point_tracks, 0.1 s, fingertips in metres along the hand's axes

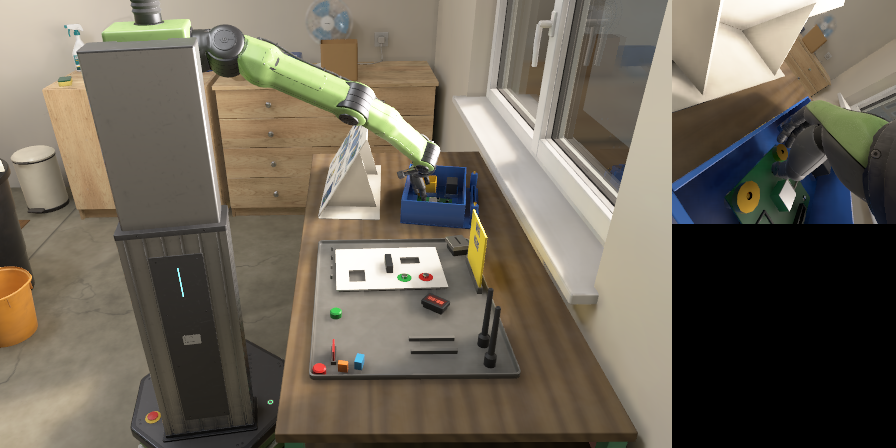R 272 -97 1737, 24 77 59, -15 -57 81, 31, tips 14 23 125, 24 69 126, 7 70 125, -10 40 66. Base. Camera 825, -2 -87 -49
0: (414.2, 161.4, 1.666)
1: (422.4, 197.0, 1.716)
2: (417.9, 188.6, 1.757)
3 thumb: (0.014, 0.023, 0.125)
4 index: (0.024, 0.069, 0.126)
5 middle: (0.007, 0.070, 0.125)
6 ring: (-0.010, 0.040, 0.066)
base: (0.000, 0.000, 0.000)

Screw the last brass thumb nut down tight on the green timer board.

0: (412.6, 162.5, 1.665)
1: (422.3, 196.4, 1.720)
2: (417.8, 190.0, 1.753)
3 thumb: (0.015, 0.029, 0.125)
4 index: (0.024, 0.063, 0.126)
5 middle: (0.007, 0.065, 0.125)
